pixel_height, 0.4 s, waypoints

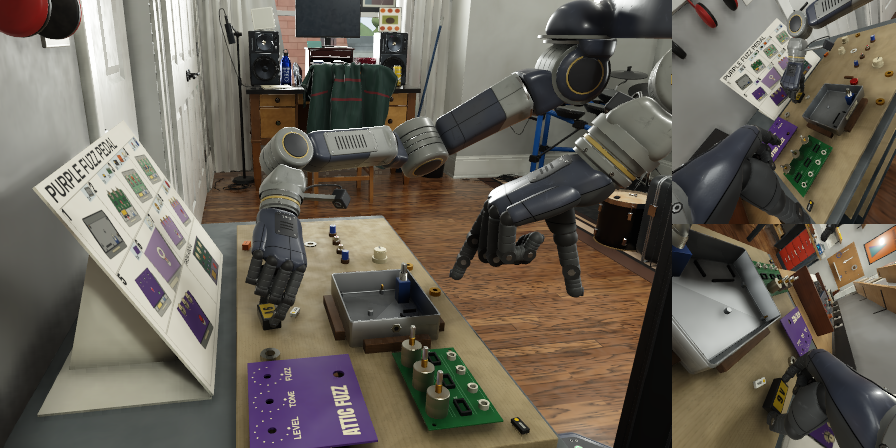R -90 369 662, -32 93 -16, 34 -4 -94, 29, tips 15 16 124, 15 77 125, 6 43 74, -10 40 66, -22 39 60. L 188 235 491, -2 100 1, 97 3 -26, 72, tips 15 12 123, 15 -105 124, 6 -43 75, -10 -40 66, -22 -39 60. Base. Camera 405, 0 34 94, 100 -1 0

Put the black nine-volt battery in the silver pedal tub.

R269307036500500500484t501518497i501484497m500500497r500500497l501500497 L512276170500500500499t500500500i500500500m500500500r500500500l500500500 B499500500
